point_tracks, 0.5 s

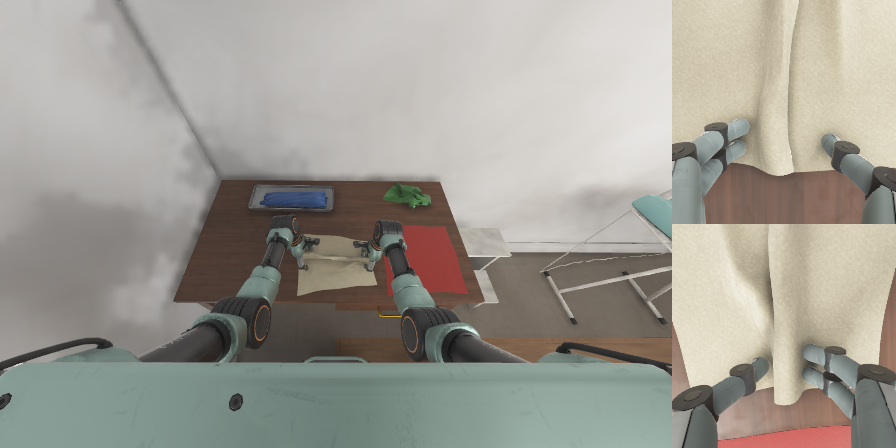R 120 145 892, -18 52 84, 6 -84 54, 30, tips 0 -23 144, 12 25 146, -12 25 145. L -115 133 895, 19 54 82, -4 84 -54, 69, tips 0 44 145, 12 -40 147, -12 -45 147. Base. Head 0 55. Camera 1630, 2 -57 -82
0: (375.0, 246.4, 0.792)
1: (365.2, 265.4, 0.878)
2: (365.0, 253.6, 0.905)
3: (0.000, -0.023, 0.144)
4: (0.012, 0.025, 0.146)
5: (-0.012, 0.025, 0.145)
10: (296.2, 242.2, 0.796)
11: (305.0, 266.8, 0.871)
12: (307.5, 246.3, 0.919)
13: (0.000, 0.044, 0.145)
14: (0.012, -0.040, 0.147)
15: (-0.012, -0.045, 0.147)
base: (0.000, 0.000, 0.000)
head: (0.001, 0.959)

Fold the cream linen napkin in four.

0: (375.0, 246.5, 0.791)
1: (365.2, 264.8, 0.880)
2: (365.0, 254.3, 0.904)
3: (0.000, -0.020, 0.144)
4: (0.012, 0.023, 0.146)
5: (-0.012, 0.022, 0.145)
10: (296.2, 242.4, 0.796)
11: (305.5, 263.2, 0.879)
12: (307.1, 249.9, 0.910)
13: (0.000, 0.025, 0.143)
14: (0.012, -0.026, 0.145)
15: (-0.012, -0.030, 0.146)
head: (0.002, 0.959)
